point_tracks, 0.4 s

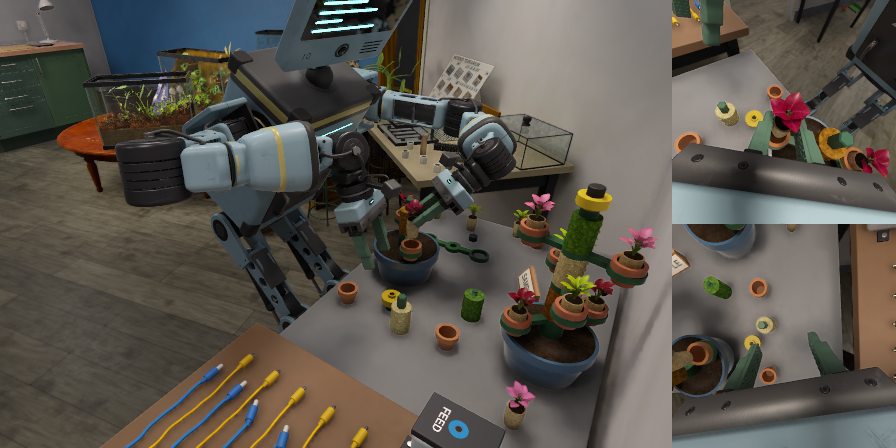R 78 57 791, 31 89 32, -49 44 -76, 63. L 186 -15 938, -75 61 27, -10 -51 86, 28. Base. Camera 1373, -2 -86 -50
0: (356.9, 195.7, 0.752)
1: (383.6, 242.3, 0.822)
2: (366.0, 263.4, 0.760)
10: (459.0, 183.7, 0.906)
11: (412.9, 211.6, 0.959)
12: (418.6, 221.9, 0.917)
base: (0.000, 0.000, 0.000)

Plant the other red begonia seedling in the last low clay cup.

0: (356.9, 195.7, 0.753)
1: (383.5, 242.2, 0.822)
2: (366.0, 263.3, 0.760)
10: (458.7, 186.3, 0.908)
11: (412.8, 213.9, 0.962)
12: (418.2, 224.3, 0.920)
